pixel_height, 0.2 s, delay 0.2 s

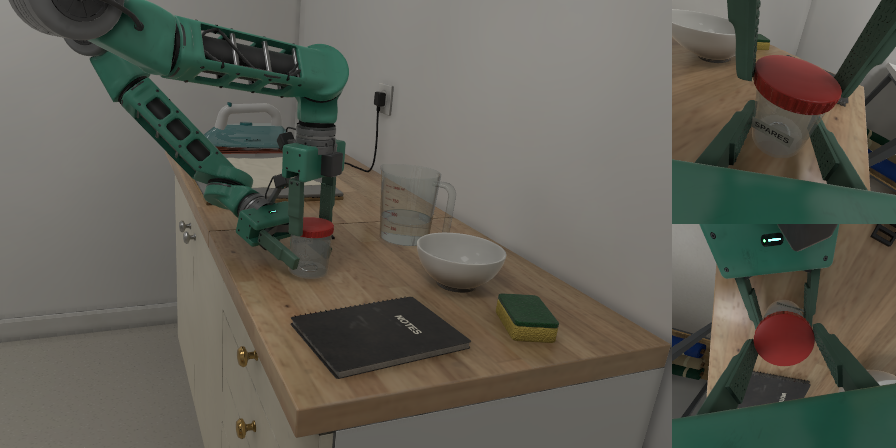R -20 317 926, 1 100 0, 56 -1 83, 73. L -17 374 923, 70 27 -66, -69 0 -73, 67. Base. Camera 408, 2 32 95, 100 -7 0

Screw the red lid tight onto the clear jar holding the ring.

R311229082500500500491 L310256034500500500490 B500500500
